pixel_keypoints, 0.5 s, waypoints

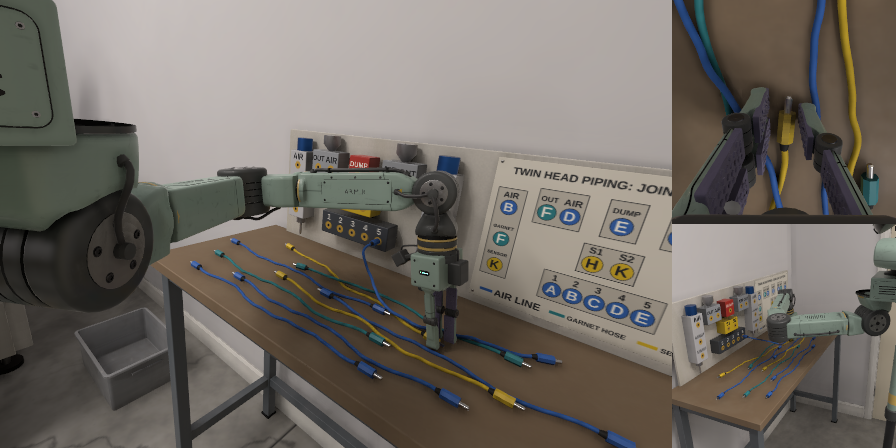R 177 190 557, 6 99 15, -71 15 -69, 24. Base. Camera 353, 8 -95 -29

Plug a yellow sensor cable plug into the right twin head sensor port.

R585556536593646530579659535
